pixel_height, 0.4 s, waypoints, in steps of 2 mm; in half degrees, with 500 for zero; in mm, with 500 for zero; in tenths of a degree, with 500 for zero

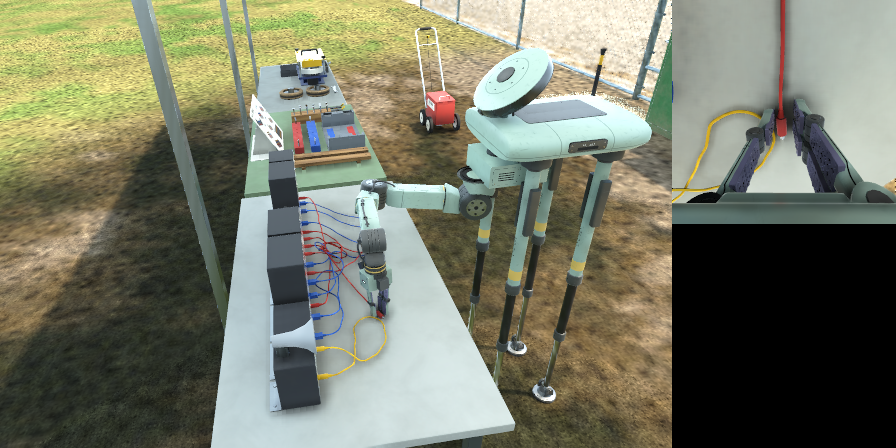R 62 968 1040, 3 100 -6, 87 0 49, 23. Base. Camera 1808, -4 53 85, 100 7 0

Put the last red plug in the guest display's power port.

R377307420493500495500
